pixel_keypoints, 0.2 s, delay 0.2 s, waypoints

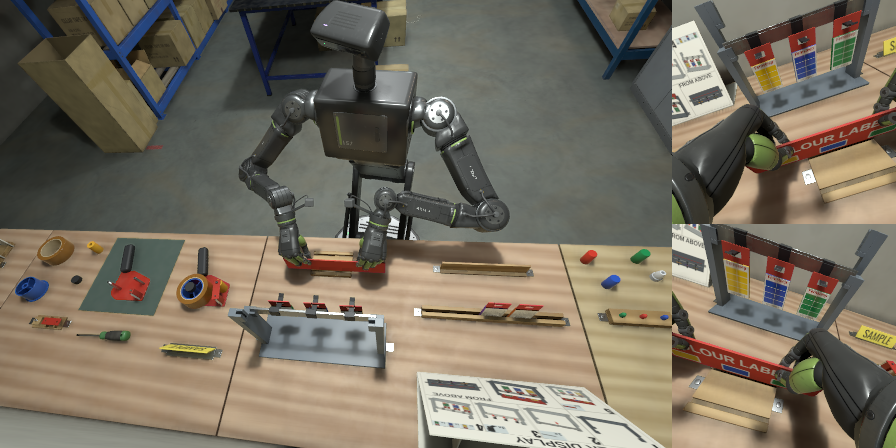R -89 118 1053, 47 61 64, -21 78 -59, 0, tips 15 41 123, 16 53 126, 6 44 70, -10 40 62, -21 40 56. L 73 122 1024, -26 58 77, 4 -79 61, 0, tips 16 -40 124, 17 -52 125, 6 -44 72, -10 -40 63, -21 -39 57. Base. Camera 1011, -13 -55 -83

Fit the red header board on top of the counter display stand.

R450519493472545496470557491t507540475i510455469m500500497r500500497l500500499 L535523492522550493522558493t506459474i510540471m500500495r500500495l501499497 B500499500
